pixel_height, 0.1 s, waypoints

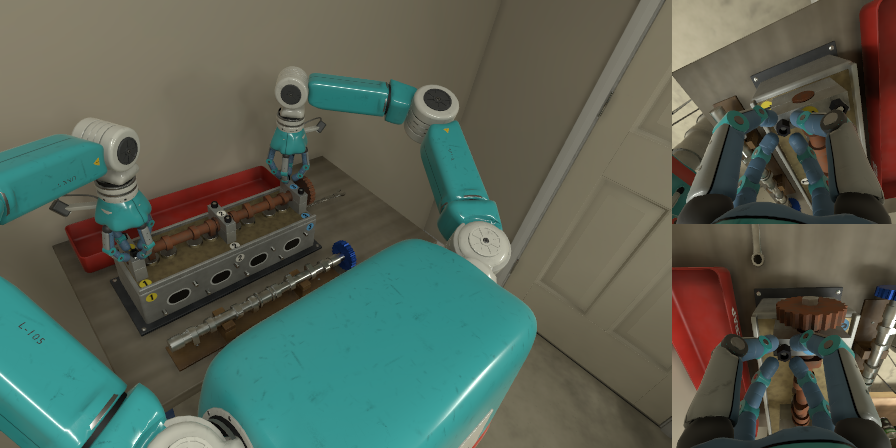R -46 564 837, 0 100 0, -10 0 -100, 20, tips 0 -17 123, 17 0 123, 0 17 123, -17 0 123. L -297 563 550, 0 100 0, -90 0 44, 21, tips 0 17 123, 17 0 123, 0 -17 123, -17 0 123. Base. Camera 732, 8 64 76, 99 -12 0

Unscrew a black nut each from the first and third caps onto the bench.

R286174169501571500501t500500500i500500501m500501501r501500500 L132248170500576500500t500500500i500500500m500500500r499500500 B500500500
